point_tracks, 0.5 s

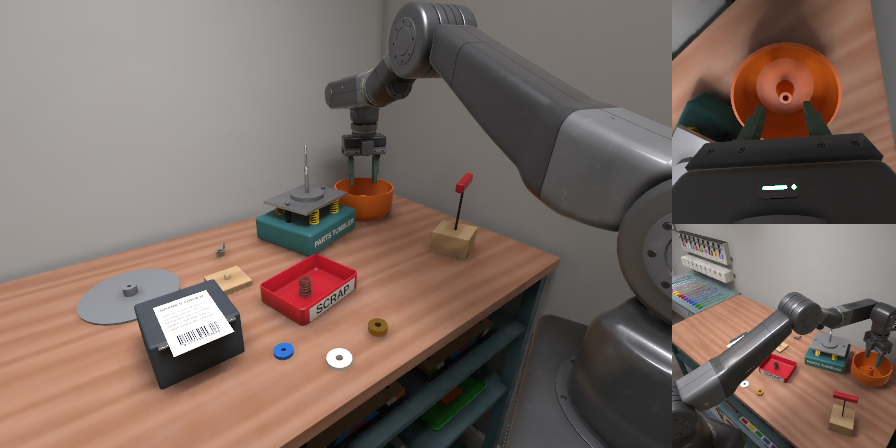R 74 -123 990, 1 91 42, 98 -9 16, 54. Base. Camera 402, 0 -91 -42
0: (362.8, 134.6, 0.940)
1: (348.8, 179.4, 0.984)
2: (374.8, 177.6, 0.996)
base: (0.000, 0.000, 0.000)

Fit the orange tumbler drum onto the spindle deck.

0: (363.6, 152.4, 0.961)
1: (349.8, 195.5, 1.006)
2: (375.3, 193.5, 1.018)
